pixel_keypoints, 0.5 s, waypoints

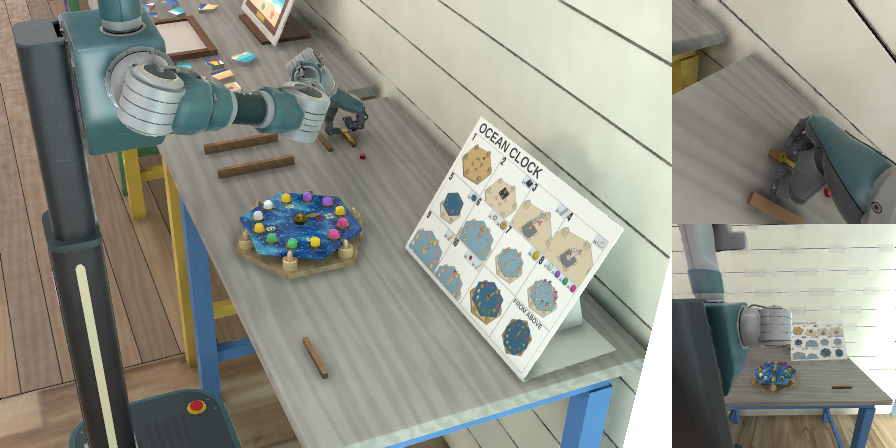R 24 -219 2224, 1 84 54, 92 -21 32, 16, tips 17 25 106, 17 69 108, 6 44 74, -10 40 66, -22 40 59. Base. Camera 1049, 0 -83 -55

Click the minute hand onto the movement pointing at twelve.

R509297500504366501514363499t500505500i501492500m500500499r500500499l500500500 B500500500
